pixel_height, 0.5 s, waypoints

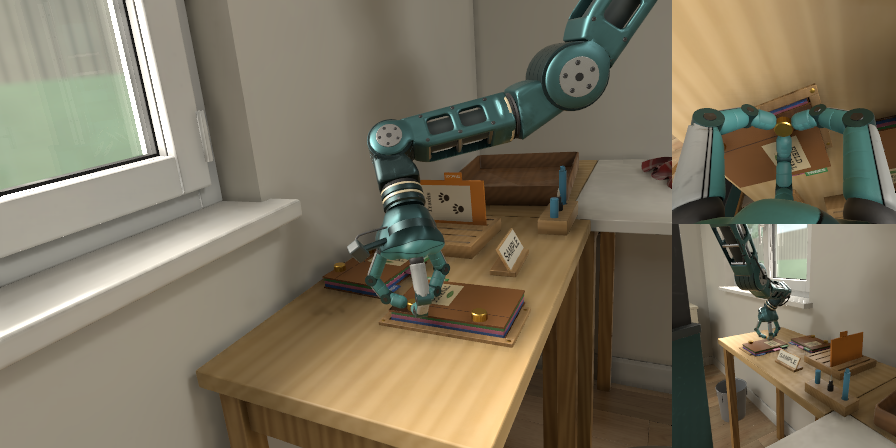R 73 351 697, -1 100 0, -10 0 99, 21, tips 0 -19 136, 16 9 135, -17 10 136. Base. Camera 374, -4 28 96, 99 12 0

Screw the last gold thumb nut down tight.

R413308022499535500481t500508495i489494494m512493492 B500500500
